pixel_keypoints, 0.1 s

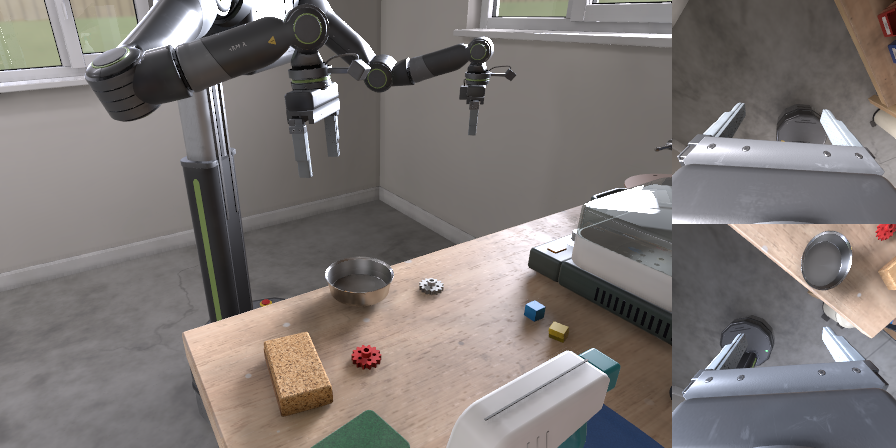R -27 -111 801, 10 91 40, -37 41 -84, 110. L 402 -288 1365, 3 90 43, -29 42 -86, 110. Camera 431, -3 -90 -42

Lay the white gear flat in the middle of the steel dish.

R496313482516410459495435501 L639290501634361501636345501
